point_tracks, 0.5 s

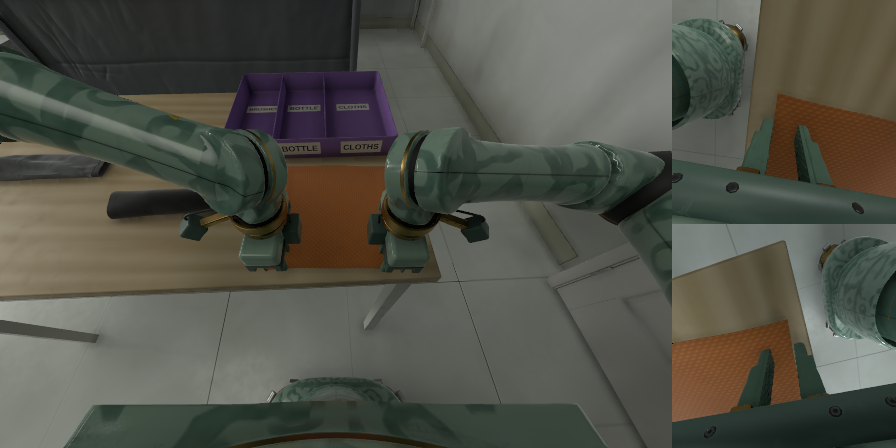R 89 59 402, -2 54 84, -1 84 -54, 24. L -96 57 404, 0 53 85, 0 -85 53, 25. Base. Head 0 57. Camera 400, 0 -54 -84
0: (404.2, 219.3, 0.301)
1: (384.3, 245.5, 0.414)
2: (387.0, 268.3, 0.391)
10: (262.9, 218.3, 0.303)
11: (282.4, 244.0, 0.416)
12: (279.3, 267.3, 0.393)
base: (0.000, 0.000, 0.000)
head: (-0.002, 0.999)

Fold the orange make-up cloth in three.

0: (402.5, 222.3, 0.309)
1: (383.4, 247.4, 0.422)
2: (386.0, 269.8, 0.399)
10: (264.6, 222.0, 0.310)
11: (283.4, 246.2, 0.423)
12: (280.4, 269.3, 0.400)
head: (-0.005, 0.998)
